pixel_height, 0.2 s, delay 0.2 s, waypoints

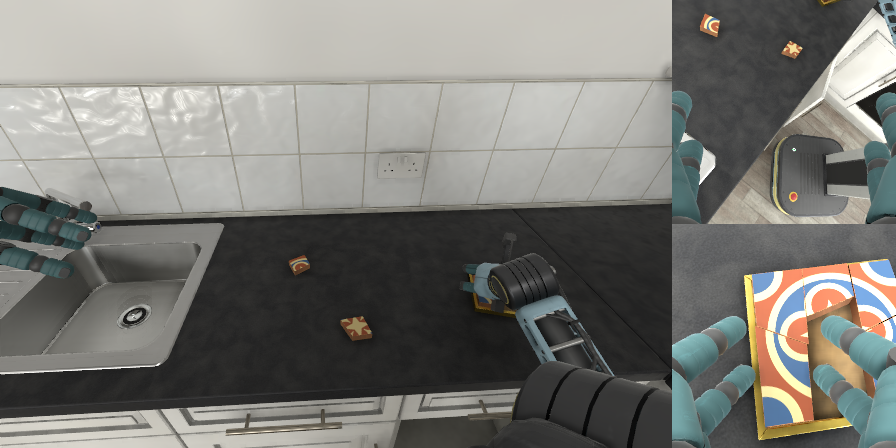R 329 481 459, 24 71 66, 94 -1 -34, 46, tips 19 -31 131, 19 31 131, -19 29 130, -19 -28 130. L -299 210 270, 72 63 28, 59 -34 -73, 112, tips 19 66 131, 19 -66 131, -19 -66 131, -19 66 131. Base. Camera 520, 0 58 82, 100 0 0

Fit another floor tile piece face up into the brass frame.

R487281044500500500501t500500500i500500500m500503501r500497501 L072237310500500500500 B500500500
